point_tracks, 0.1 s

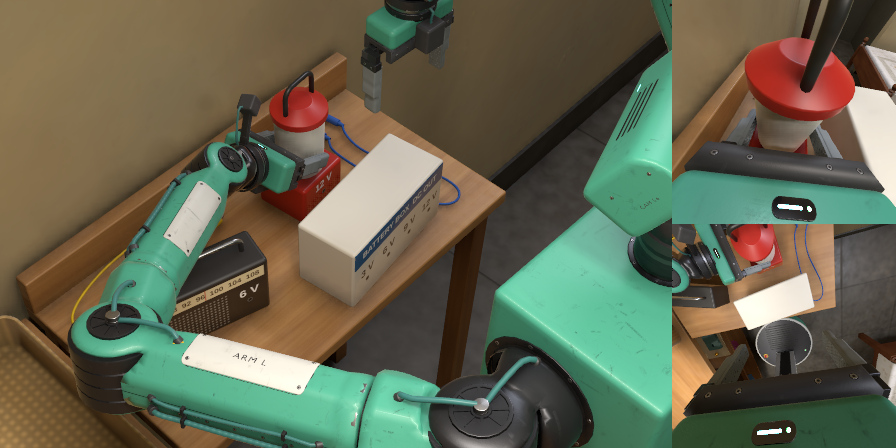R 89 -186 1445, -1 65 76, 71 -53 46, 110. L -56 -113 1682, 53 -23 82, 80 45 -39, 73. Base. Camera 1311, 1 -65 -76
0: (409.4, 4.3, 1.354)
1: (369.0, 102.7, 1.416)
2: (438.1, 55.4, 1.475)
10: (250.8, 162.6, 1.584)
11: (322.6, 161.0, 1.664)
12: (273.8, 134.5, 1.700)
base: (0.000, 0.000, 0.000)

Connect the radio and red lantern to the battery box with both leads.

0: (409.3, 4.3, 1.354)
1: (369.0, 102.9, 1.415)
2: (438.1, 55.4, 1.475)
10: (251.2, 162.2, 1.584)
11: (320.4, 159.6, 1.666)
12: (276.9, 135.7, 1.699)
